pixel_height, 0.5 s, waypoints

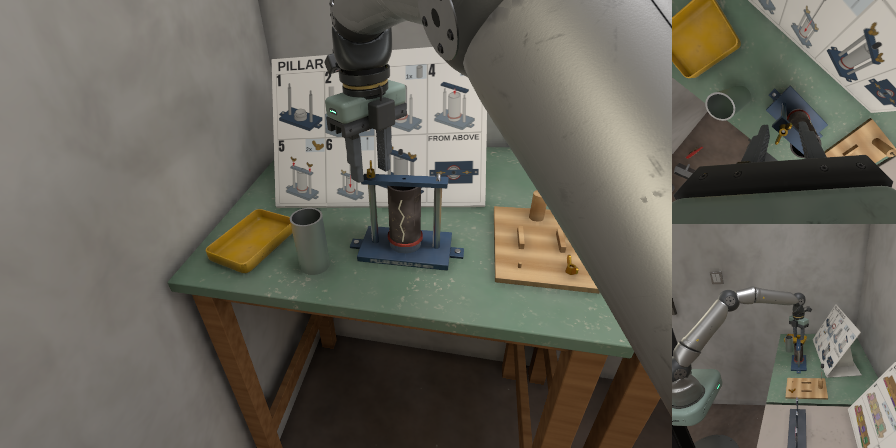R 21 304 584, 0 100 0, 83 0 55, 42. Camera 460, -6 57 82, 99 11 0

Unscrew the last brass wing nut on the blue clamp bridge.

R369167156500531500458
